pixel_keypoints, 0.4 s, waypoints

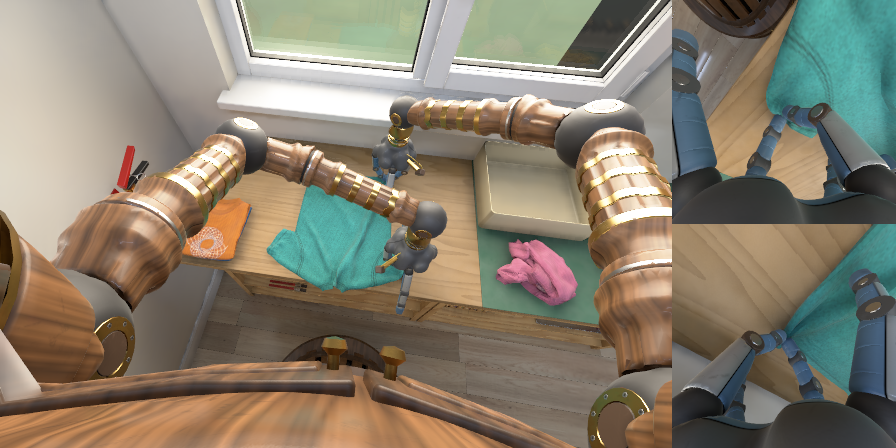R 180 -160 1034, 0 47 88, -99 -14 7, 0, tips 0 -9 180, 116 0 177, 0 8 179, -115 0 177. L 198 124 896, 0 47 88, -99 -15 8, 0, tips 0 11 178, 133 0 167, 0 -9 181, -132 0 169. Base. Camera 1711, 0 -47 -88

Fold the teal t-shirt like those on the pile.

R557395499554430499548429499t500529479i501500500m500463470r500500500 L575536495563559496570560496t500474482i487500508m500541467r508500505 B500500500
